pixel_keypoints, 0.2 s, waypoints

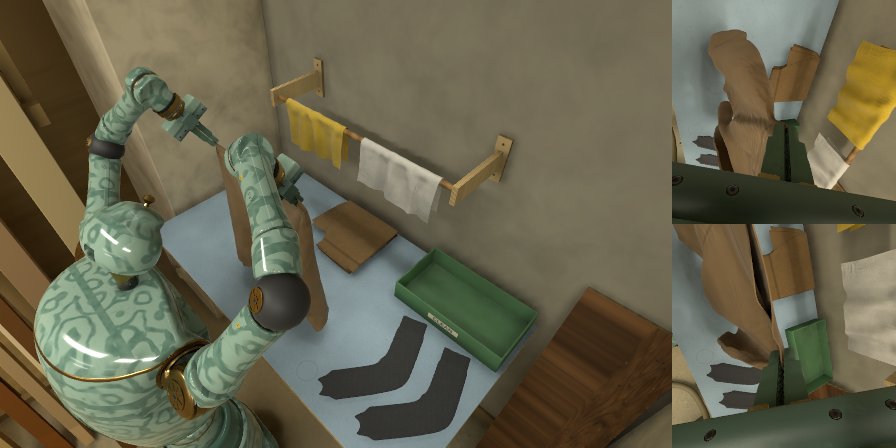R -93 -57 938, 34 33 88, 61 -79 7, 4. L -341 -230 1102, 52 45 72, 60 -80 7, 2. Base. Camera 1158, -2 -71 -70

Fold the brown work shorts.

R435429499456470499464454500 L341331500379367500372381500 B500500500
